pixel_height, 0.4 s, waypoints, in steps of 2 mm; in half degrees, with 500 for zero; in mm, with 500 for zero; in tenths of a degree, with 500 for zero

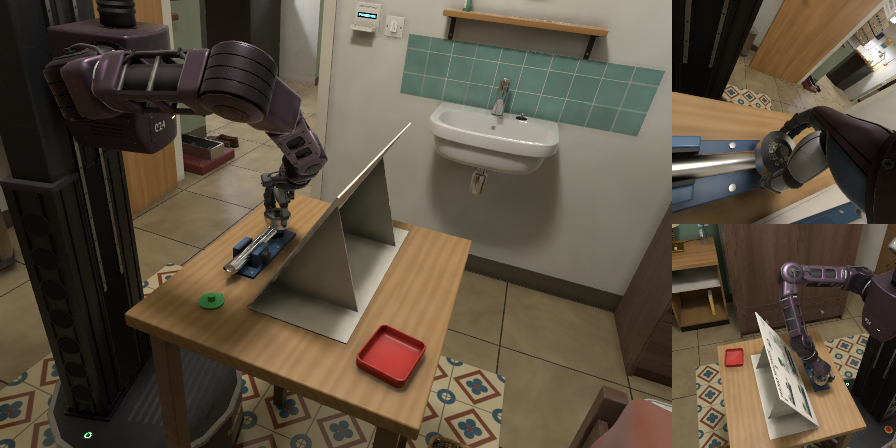R -85 494 883, -1 100 -1, -49 0 87, 59, tips 13 3 105, 20 74 106, 6 75 105, -8 34 55, -18 33 50. Base. Camera 1356, 4 50 87, 100 -9 0

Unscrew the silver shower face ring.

R276213431500503500482t500507500i500498500m500495500r500500500l500500500
